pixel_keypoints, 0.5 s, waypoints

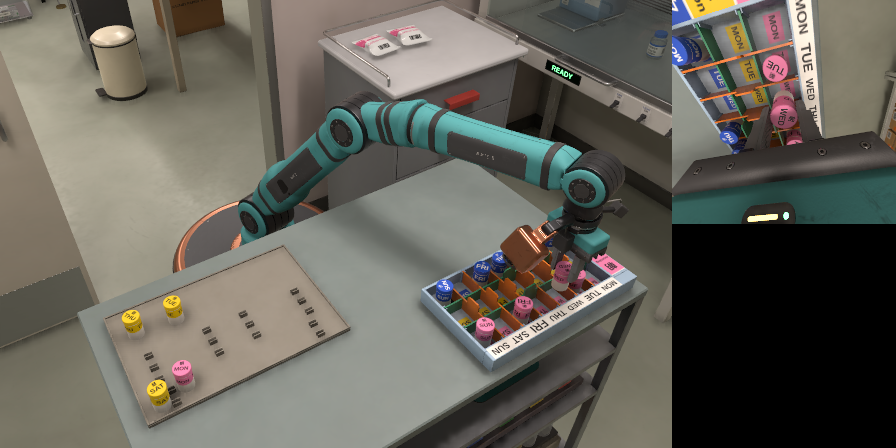R 454 90 1242, 2 75 66, 53 55 -65, 33. Base. Camera 1869, -2 -76 -65

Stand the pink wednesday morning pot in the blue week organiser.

R735524525713579521730600525 B500500500
